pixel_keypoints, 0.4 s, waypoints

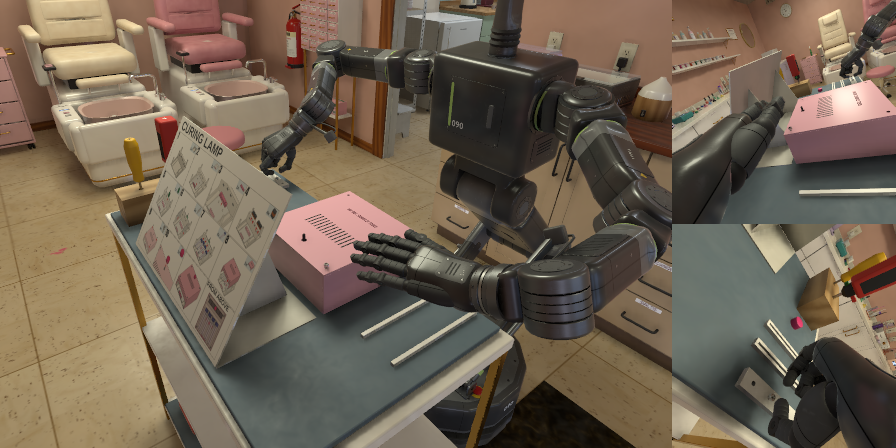R -170 -140 1246, -24 69 68, -79 27 -55, 6, tips 17 31 107, 18 62 108, 7 43 74, -10 40 66, -22 40 59. L 120 96 662, -20 46 86, 79 60 -13, 30, tips 55 -104 74, 27 -144 97, 4 -154 102, -18 -145 98, -40 -122 85. Base. Camera 577, 2 -85 -53

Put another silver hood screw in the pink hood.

R446379509444429510434433506t500500500i500500500m500500500r500500500l500500500 L613548500t500500500i500501500m500500500r500500500l500500500 B500500500
